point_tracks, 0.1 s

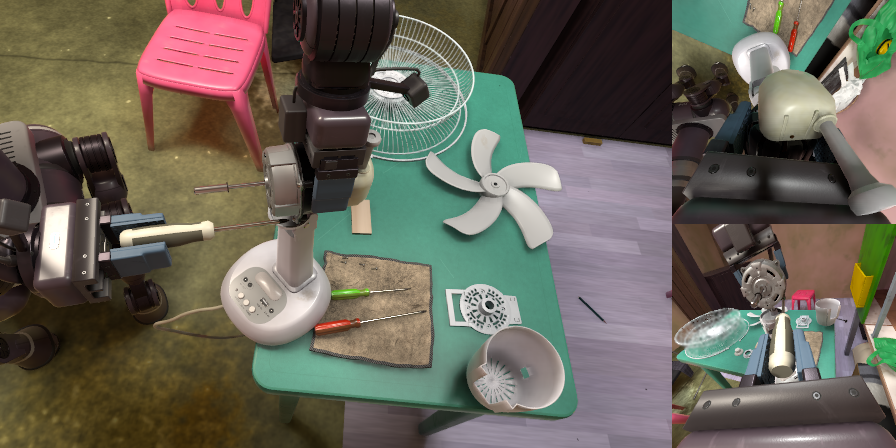R -191 18 462, 96 -14 24, 24 84 -49, 25. L -18 -54 489, -14 69 71, 27 71 -65, 74. Camera 1447, 10 -51 -86
0: (27.4, 258.1, 0.434)
1: (154.3, 222.8, 0.473)
2: (155.9, 258.9, 0.451)
10: (333.8, 74.9, 0.404)
11: (330.2, 203.3, 0.459)
12: (309.8, 149.3, 0.520)

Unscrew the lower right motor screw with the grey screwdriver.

0: (27.0, 256.0, 0.434)
1: (153.1, 228.9, 0.463)
2: (155.8, 247.5, 0.463)
10: (334.9, 73.6, 0.403)
11: (327.9, 199.6, 0.460)
12: (309.2, 150.9, 0.515)
